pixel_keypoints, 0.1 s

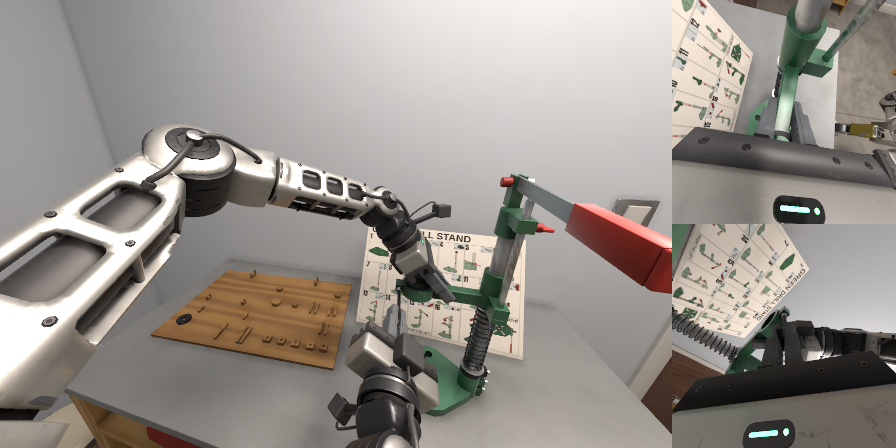R 102 155 381, 30 -35 89, -81 -59 5, 4. L 209 128 428, 64 77 8, -30 34 -89, 20. Base. Head 22 20. Camera 511, 0 -94 -34

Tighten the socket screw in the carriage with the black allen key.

R552736499561641505556627494 L569527499608603521607593479 B500500500
